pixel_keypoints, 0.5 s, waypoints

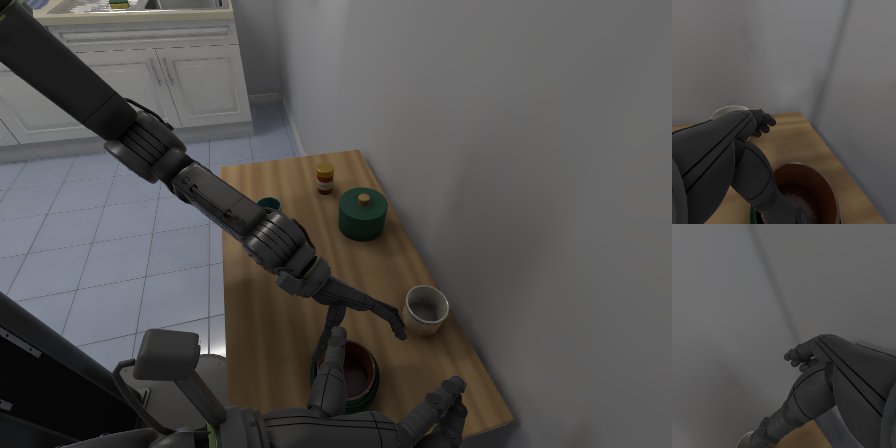R 45 113 255, 46 -28 84, 88 30 -38, 81, tips 13 -10 103, 18 89 104, 3 90 105, -11 90 102, -24 88 86. L 36 185 462, 16 99 3, -96 16 -21, 81, tips 12 26 94, 18 -105 94, 3 -105 95, -11 -106 92, -25 -102 74. Camera 543, 3 -69 -72

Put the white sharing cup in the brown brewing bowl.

R481900501 L578499592569618619616583639t500500500i500499500m500501501r500500500l500500500
